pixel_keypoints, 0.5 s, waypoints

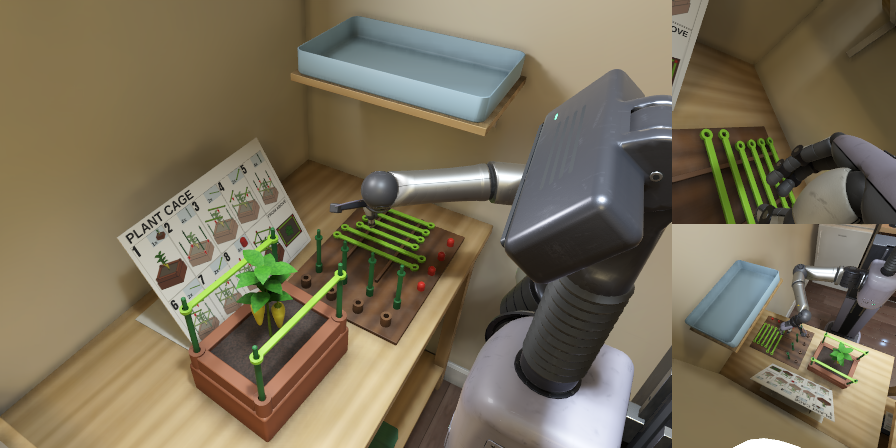R 79 -11 1128, 2 69 72, 7 -72 69, 16, tips 12 25 104, 20 53 105, 5 54 105, -8 34 55. Base. Camera 1657, 1 -76 -65

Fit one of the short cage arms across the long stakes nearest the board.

R551450644546510636553493633t500500500i500500500m500500500r500500500
